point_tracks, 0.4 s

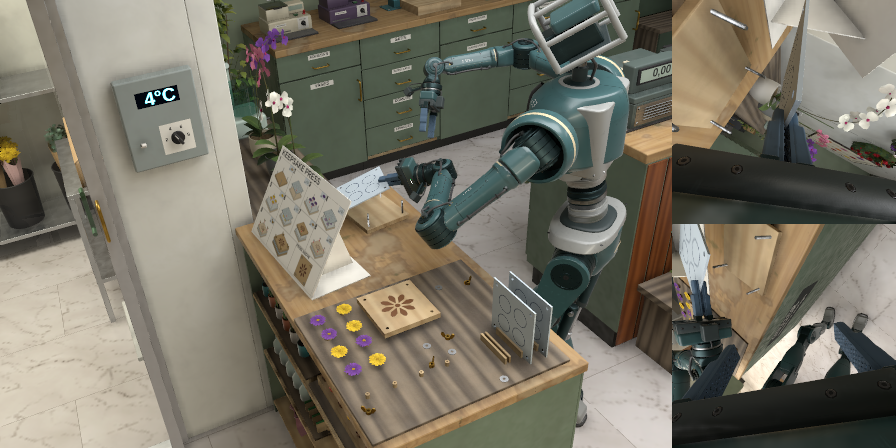R 298 -304 2216, -11 99 -1, 35 4 94, 110. L 146 -133 2082, -81 9 57, -43 -75 -50, 3. Base. Camera 2034, -9 -84 -54
0: (429.7, 93.8, 2.217)
1: (421.5, 126.6, 2.155)
2: (430.2, 133.5, 2.277)
10: (416.9, 174.9, 2.014)
11: (380.9, 177.0, 2.077)
12: (383.9, 182.9, 2.088)
base: (0.000, 0.000, 0.000)

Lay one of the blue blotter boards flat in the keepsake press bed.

0: (429.8, 93.7, 2.217)
1: (421.5, 126.5, 2.155)
2: (430.2, 133.5, 2.277)
10: (429.8, 177.4, 2.120)
11: (391.5, 177.9, 2.142)
12: (392.4, 183.3, 2.153)
